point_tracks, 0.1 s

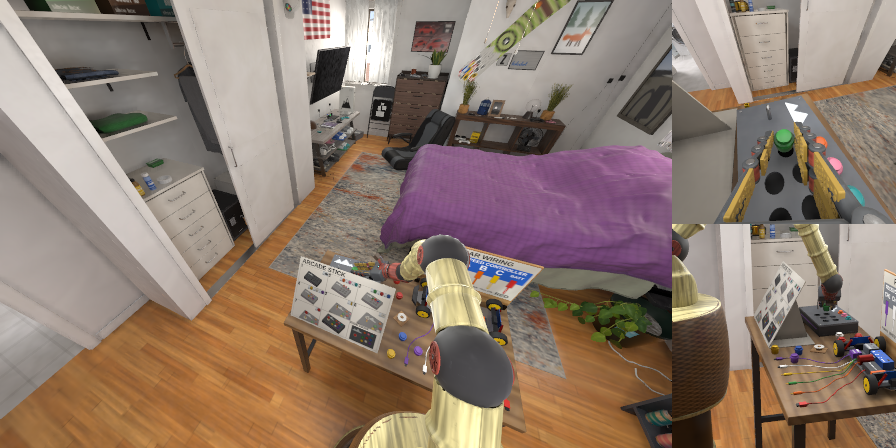R 105 229 1133, -67 10 73, 59 -53 61, 32. Base. Camera 1020, 0 -75 -66
0: (374.8, 269.4, 1.045)
1: (353.0, 271.7, 1.117)
2: (358.5, 264.9, 1.149)
base: (0.000, 0.000, 0.000)

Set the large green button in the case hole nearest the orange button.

0: (374.8, 269.7, 1.047)
1: (353.3, 271.6, 1.121)
2: (358.3, 265.4, 1.150)
